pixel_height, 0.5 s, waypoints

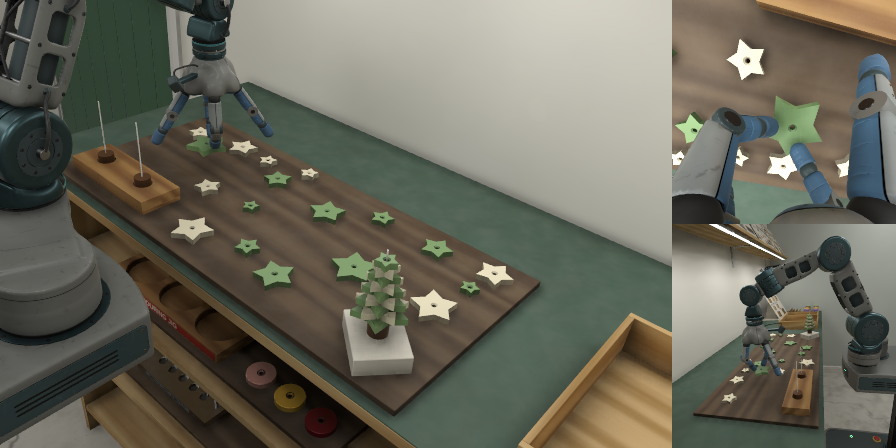R -202 557 1147, 0 100 0, -27 0 96, 25, tips 0 -21 157, 105 0 153, 0 23 158, -106 0 152. Base. Camera 639, 3 54 84, 100 -6 0

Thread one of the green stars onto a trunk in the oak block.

R171088176499504501485t500522487i500500500m500466479r497500498 B500500500
